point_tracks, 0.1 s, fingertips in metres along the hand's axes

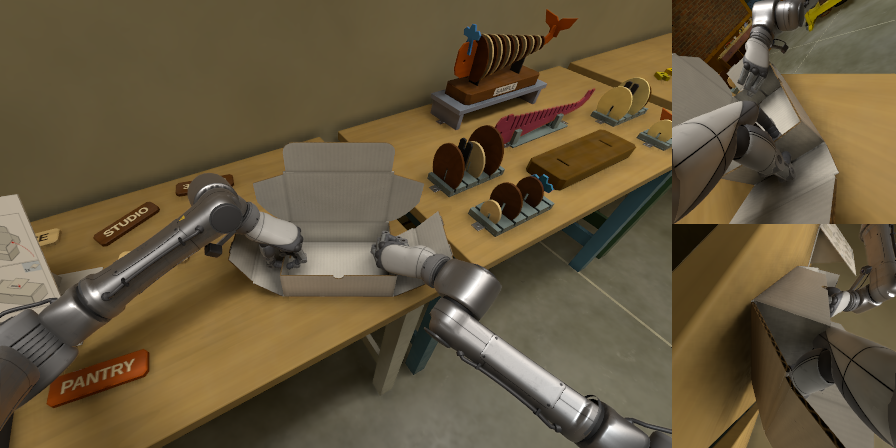R 124 39 762, 0 -42 91, -100 -2 -1, 0, tips 19 44 122, 19 58 123, 7 48 68, -11 46 61. L -111 94 741, 0 65 76, -100 3 -3, 0, tips 18 -42 122, 20 -59 123, 7 -49 68, -11 -47 60. Base. Head 0 47. Camera 636, 0 -68 -73
0: (397.9, 268.4, 0.653)
1: (393.3, 240.2, 0.762)
2: (384.6, 240.0, 0.762)
3 thumb: (0.019, 0.044, 0.122)
4 index: (0.019, 0.058, 0.123)
5 middle: (0.007, 0.048, 0.068)
6 ring: (-0.011, 0.046, 0.061)
10: (278.2, 231.4, 0.649)
11: (280.8, 265.4, 0.740)
12: (289.7, 265.1, 0.741)
13 thumb: (0.018, -0.042, 0.122)
14 index: (0.020, -0.059, 0.123)
15 middle: (0.007, -0.049, 0.068)
16 ring: (-0.011, -0.047, 0.060)
base: (0.000, 0.000, 0.000)
head: (-0.006, 0.818)

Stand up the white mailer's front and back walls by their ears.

0: (397.5, 272.1, 0.661)
1: (393.3, 242.6, 0.769)
2: (384.7, 242.4, 0.769)
3 thumb: (0.022, 0.070, 0.108)
4 index: (0.026, 0.032, 0.105)
10: (278.9, 228.9, 0.645)
11: (281.3, 263.3, 0.736)
12: (290.4, 263.0, 0.737)
13 thumb: (0.018, -0.040, 0.122)
14 index: (0.019, -0.062, 0.123)
15 middle: (0.007, -0.048, 0.068)
head: (-0.003, 0.819)
